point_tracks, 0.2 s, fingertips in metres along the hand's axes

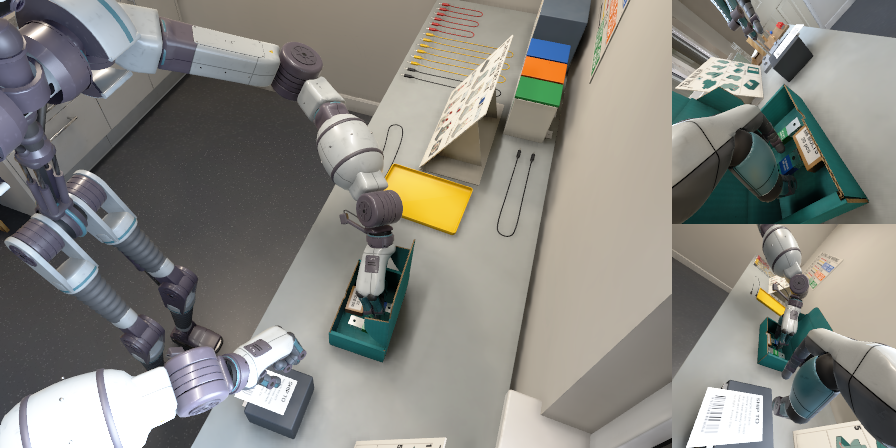R -103 291 957, 23 61 76, 66 -67 34, 19, tips 21 30 153, 23 86 155, 8 54 93. L 108 197 1198, 28 66 70, 29 -75 59, 27, tips 21 -26 153, 22 -92 155, 9 -54 93. Base. Camera 1878, -1 -61 -79
0: (262.8, 343.2, 0.866)
1: (276.7, 376.1, 0.951)
2: (290.4, 360.8, 0.964)
3 thumb: (0.021, 0.030, 0.153)
4 index: (0.023, 0.086, 0.155)
5 middle: (0.008, 0.054, 0.093)
10: (367.1, 273.5, 1.114)
11: (380.4, 293.7, 1.212)
12: (376.0, 309.5, 1.184)
13 thumb: (0.021, -0.026, 0.153)
14 index: (0.022, -0.092, 0.155)
15 middle: (0.009, -0.054, 0.093)
base: (0.000, 0.000, 0.000)

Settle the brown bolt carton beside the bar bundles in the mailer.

0: (262.6, 343.1, 0.866)
1: (276.5, 376.0, 0.950)
2: (290.3, 360.6, 0.964)
3 thumb: (0.022, 0.030, 0.153)
4 index: (0.022, 0.086, 0.155)
5 middle: (0.008, 0.055, 0.093)
10: (357.6, 262.2, 1.093)
11: (374.1, 284.5, 1.187)
12: (369.1, 299.8, 1.161)
14 index: (0.022, -0.091, 0.155)
